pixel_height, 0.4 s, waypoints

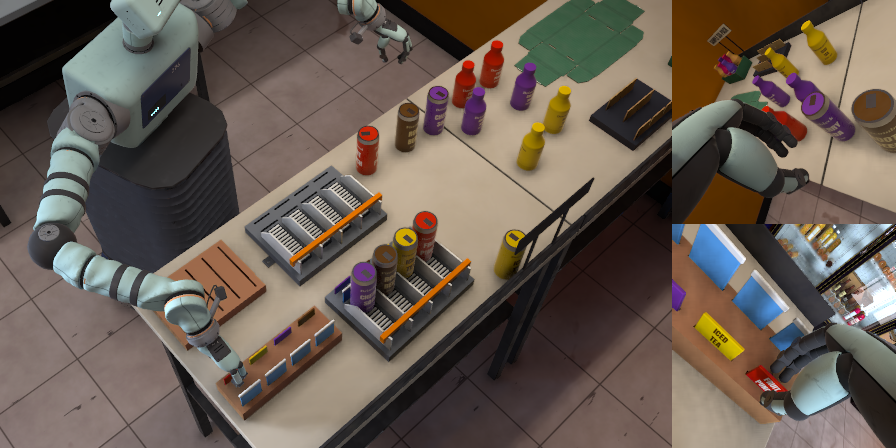R -210 1451 631, 0 100 0, 67 0 -74, 19, tips 13 24 104, 20 55 105, 5 55 106. L 138 1298 1375, 0 100 0, -100 0 -6, 23, tips 13 -22 104, 20 -57 105, 5 -57 105. Base. Camera 1511, 0 82 57, 100 0 0

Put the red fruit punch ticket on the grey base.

R231372056500500500494t500505500i499497500m498495499 L392057213500500500499t500501500i500500500m499500500 B500500500
